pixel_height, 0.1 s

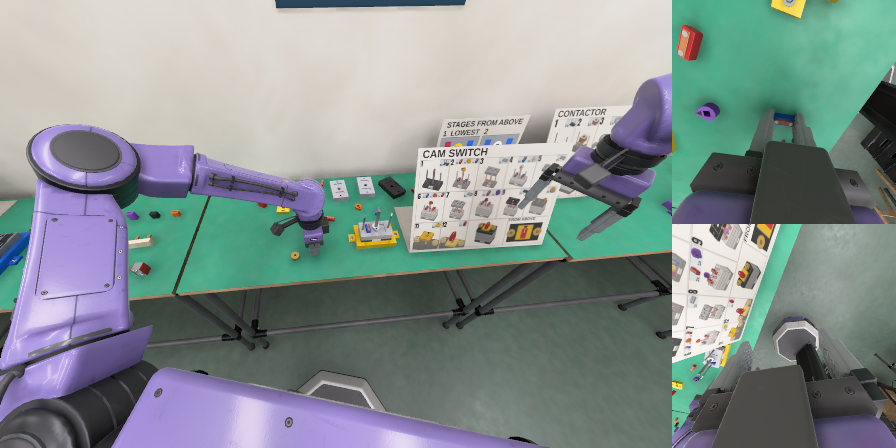R 425 327 289, 0 100 0, 65 0 -76, 94. L -66 567 375, 0 100 0, 21 0 -98, 29. Base. Camera 585, 0 77 63, 100 0 0

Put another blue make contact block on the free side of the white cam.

L313243037500500500471
